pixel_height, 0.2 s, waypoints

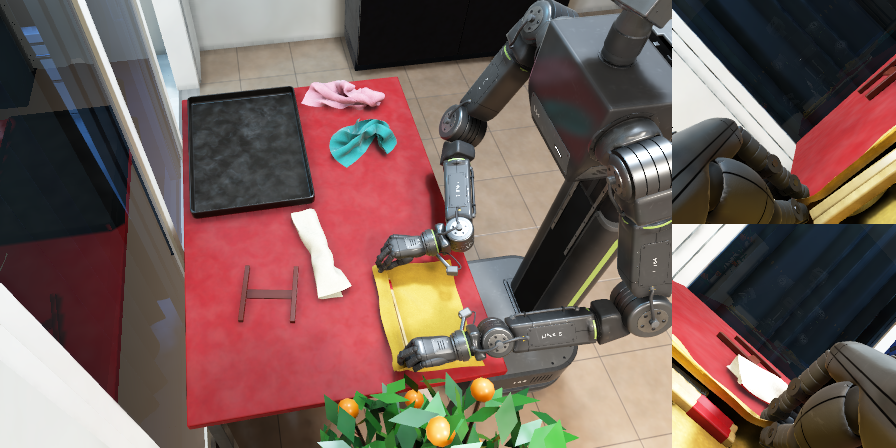R 120 1133 701, -61 79 -10, -78 -61 -13, 0, tips 13 31 105, 20 40 105, 6 41 105, -8 36 47, -18 35 43. L 153 1129 464, -61 79 -10, 78 62 12, 0, tips 13 -30 105, 21 -39 105, 7 -40 105, -9 -36 47, -18 -35 43. Base. Camera 1161, 1 81 59, 100 -1 0

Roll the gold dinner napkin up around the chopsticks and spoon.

R381266028500500500509t500496499i501512501m499512500r500498507l501497505 L402358034500500500508t500504499i500489501m500488500r500501504l501502504 B500500500
